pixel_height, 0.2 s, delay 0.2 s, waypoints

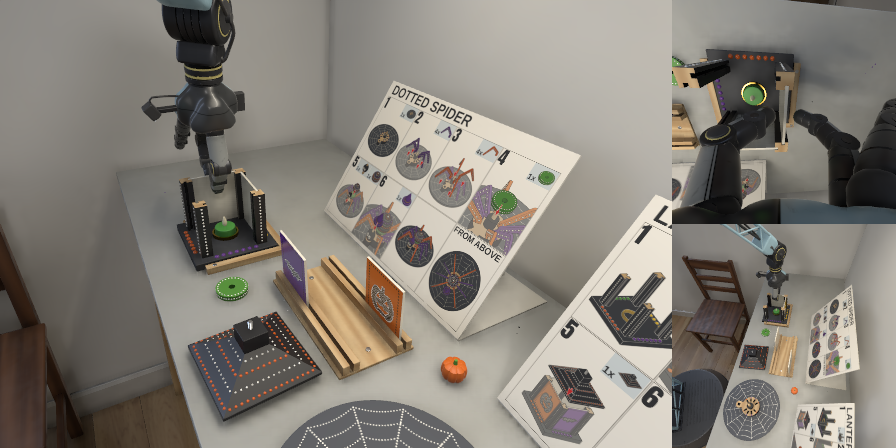R -217 363 767, -4 100 8, -48 -9 87, 24, tips 0 -24 176, 30 125 157, 0 23 177, -30 124 157. Base. Camera 479, 2 52 86, 100 -3 0

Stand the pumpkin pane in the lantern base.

R218159156500513501501t500498500i500500500m500499501r500501500 B500500500
